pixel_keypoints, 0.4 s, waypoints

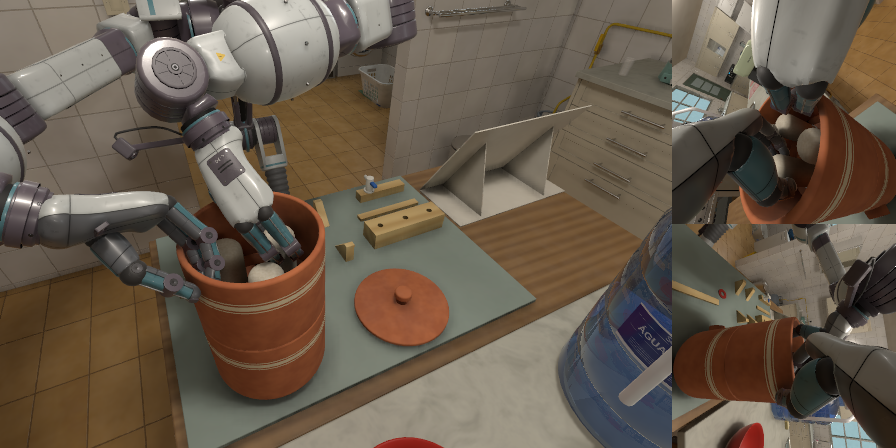R -176 74 460, 63 74 23, 49 -61 62, 2, tips 23 49 152, 30 72 153, 7 72 157. L -99 25 564, 28 57 77, -56 -56 62, 39, tips 21 -29 153, 31 -87 154, 6 -91 155. Base. Camera 656, 2 -77 -64

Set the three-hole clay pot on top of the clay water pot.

R282473494351589497362575491t504526488i499487495m500482491 L396447499428510491441535507t502470491i498519495m501513496 B500500500
